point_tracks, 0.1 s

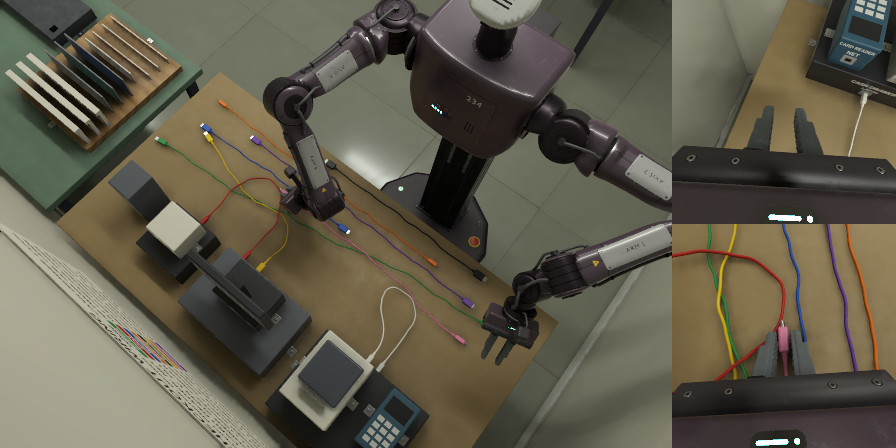R -146 -92 1598, -47 -12 87, 66 -71 26, 15. L 356 300 1221, -27 82 50, -91 -39 16, 23. Base. Camera 1475, -1 -36 -93
0: (302.9, 195.1, 1.493)
1: (282.1, 196.2, 1.594)
2: (290.0, 188.1, 1.603)
10: (514.2, 316.3, 1.160)
11: (482.2, 350.9, 1.224)
12: (500.2, 359.0, 1.218)
base: (0.000, 0.000, 0.000)

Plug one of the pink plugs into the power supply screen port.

0: (302.9, 195.1, 1.493)
1: (283.7, 194.5, 1.595)
2: (288.3, 189.8, 1.601)
10: (514.3, 316.3, 1.160)
11: (482.3, 350.9, 1.224)
12: (500.3, 359.0, 1.218)
